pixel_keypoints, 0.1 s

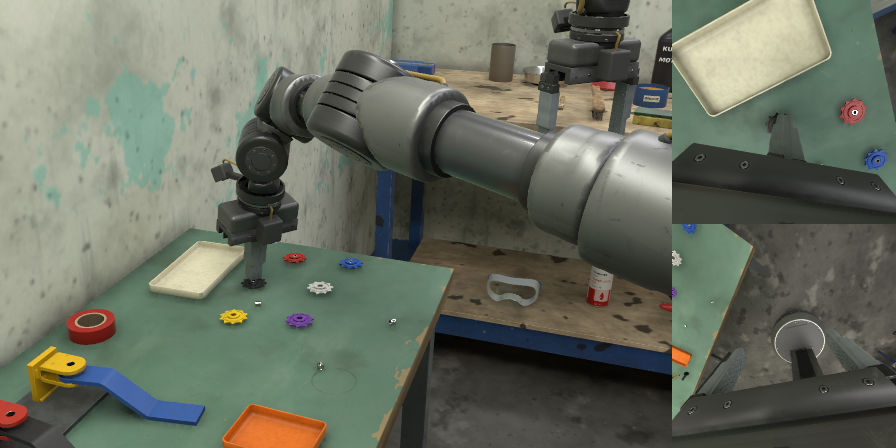R 317 -115 947, -1 92 39, 90 -16 41, 110. L -126 70 1124, -13 83 54, 83 -21 52, 0. Camera 523, 1 -92 -39

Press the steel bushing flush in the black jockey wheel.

R757224500 L423468500
